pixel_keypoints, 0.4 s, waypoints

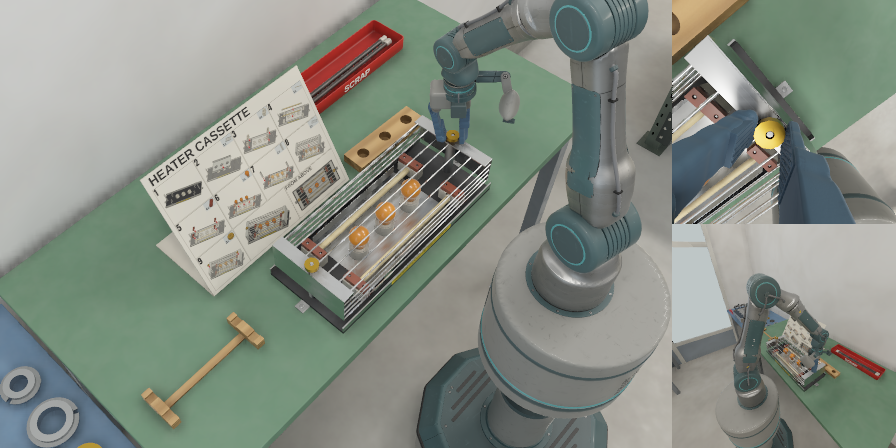R 271 -195 1626, 14 58 80, 98 3 -19, 28. Base. Camera 1347, -2 -58 -82

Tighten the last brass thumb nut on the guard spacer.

R621308501613364502622380493 B500500500
